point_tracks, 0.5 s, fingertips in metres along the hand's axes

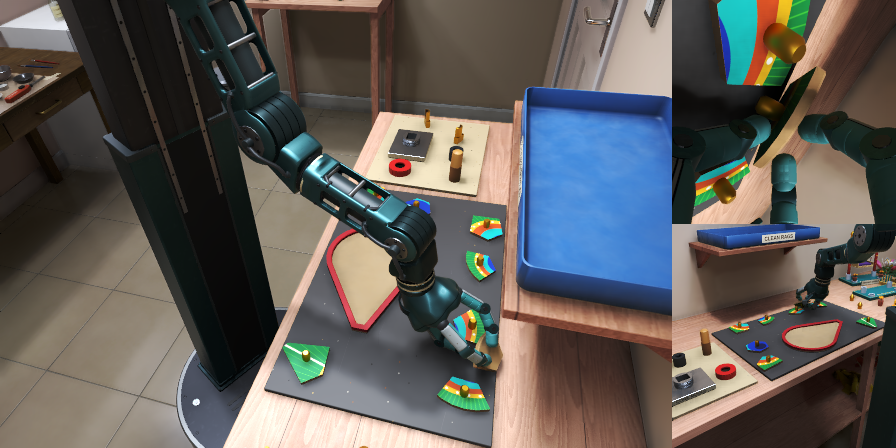R 233 202 779, 72 69 12, 51 -41 -76, 24, tips 0 -20 153, 18 10 153, -18 10 152. Base. Camera 723, -6 -75 -66
0: (428.1, 298.7, 0.765)
1: (470.2, 351.4, 0.795)
2: (490.2, 345.7, 0.762)
3 thumb: (0.000, -0.020, 0.153)
4 index: (0.018, 0.010, 0.153)
5 middle: (-0.018, 0.010, 0.152)
base: (0.000, 0.000, 0.000)

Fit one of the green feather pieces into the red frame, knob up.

0: (428.1, 299.5, 0.767)
1: (475.2, 350.6, 0.788)
2: (484.4, 348.0, 0.773)
3 thumb: (0.000, -0.014, 0.153)
4 index: (0.013, 0.008, 0.153)
5 middle: (-0.009, 0.005, 0.153)
